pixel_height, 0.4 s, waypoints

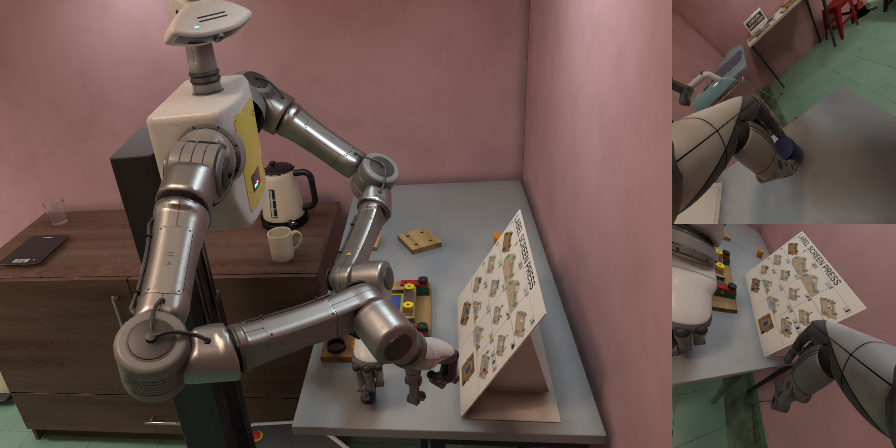R 89 770 815, 0 100 0, 76 0 65, 17, tips 16 27 122, 17 75 123, 7 47 80, -11 43 71. L -27 881 959, 0 100 0, 17 0 99, 18, tips 15 -26 134, 17 -72 135, 7 -47 74, -11 -43 66. Base. Camera 922, -5 45 89, 99 11 0

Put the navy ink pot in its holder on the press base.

R429391151t501501500i500500500m500500500r500500500 L356360081500500500485t501485497i502514496m500500495r500499495 B500500500
